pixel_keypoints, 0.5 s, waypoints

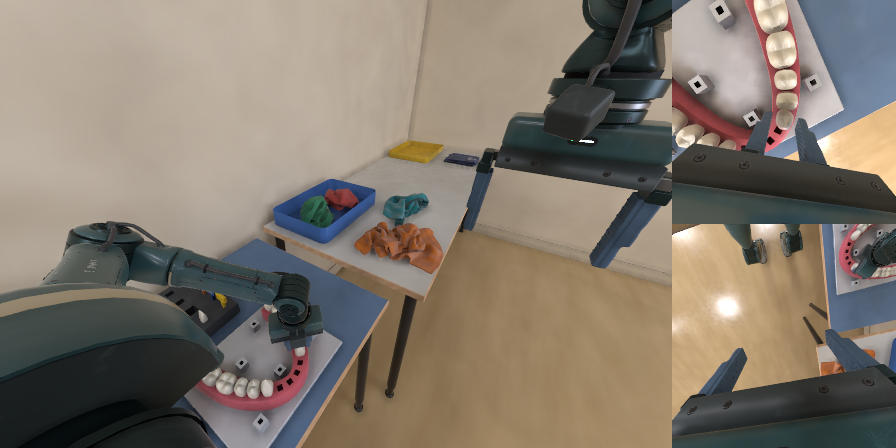R 219 12 276, 0 85 52, -82 -30 49, 110. L -91 289 595, -5 76 65, 97 -12 20, 34. Base. Camera 647, 0 -85 -52

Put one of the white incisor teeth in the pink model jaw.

R748343500 L422619490439650504417660494 B500500500
